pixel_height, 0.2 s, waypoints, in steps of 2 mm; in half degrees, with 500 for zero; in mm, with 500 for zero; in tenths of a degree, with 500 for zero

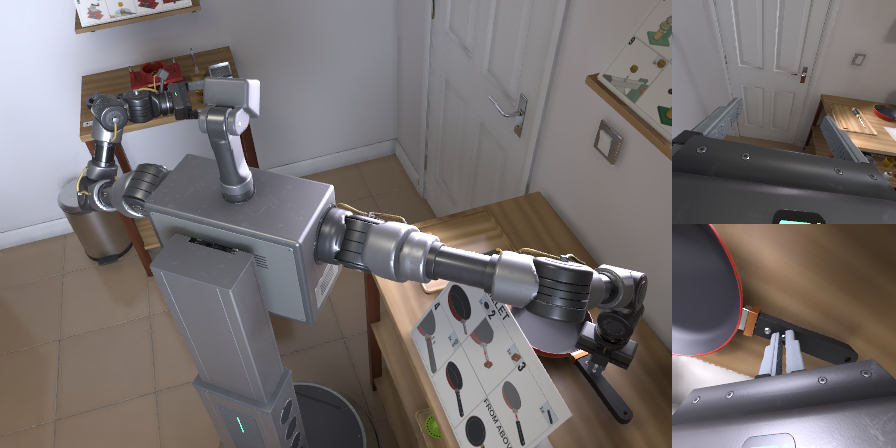R 507 1236 705, 0 100 0, 83 0 -56, 7. L -410 921 1427, 92 15 35, 34 12 -93, 110. Base. Camera 2162, -5 71 70, 100 7 0

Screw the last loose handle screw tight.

R594367463499607500493 L214096621 B500500500
